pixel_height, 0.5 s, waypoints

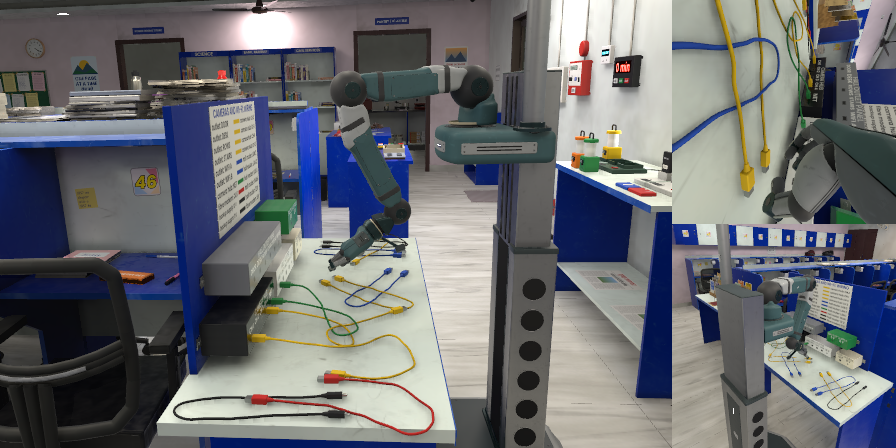R -15 499 1486, -58 71 41, -58 -1 -82, 18, tips 17 24 106, 17 70 107, 6 43 74. Base. Camera 546, -1 24 97, 100 3 0

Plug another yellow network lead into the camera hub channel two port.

R336268037500501500498t500502500i500499500m500500499 B500500500
